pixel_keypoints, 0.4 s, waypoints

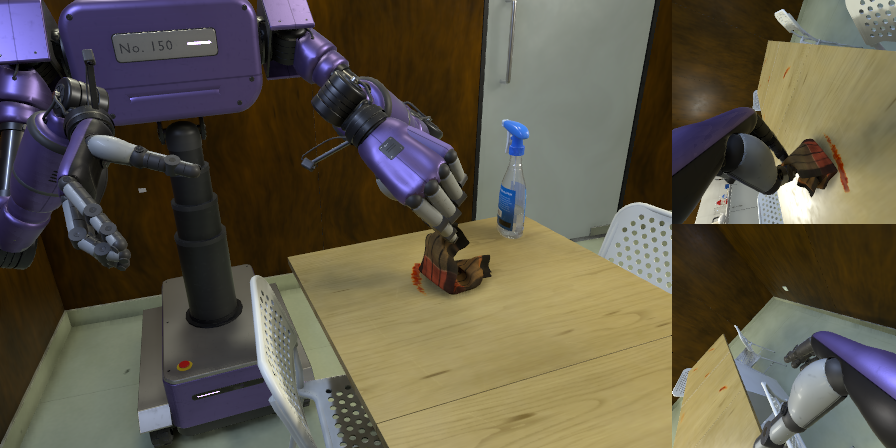R -318 -33 869, 89 43 -14, -42 69 -59, 168, tips 26 -19 216, 37 182 218, 7 183 219, -22 184 213, -49 181 180. L 218 13 985, 62 64 46, -31 -34 89, 0, tips 27 -68 216, 29 -96 218, 12 -79 110, -17 -76 98, -39 -73 88. Camera 1272, -6 -92 -40

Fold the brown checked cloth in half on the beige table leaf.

R263428500351421500282527500t500500500i500500500m500500500r500500500l500500500 L574448501605506499610511499t500491497i501509497m500500500r500500500l501500500
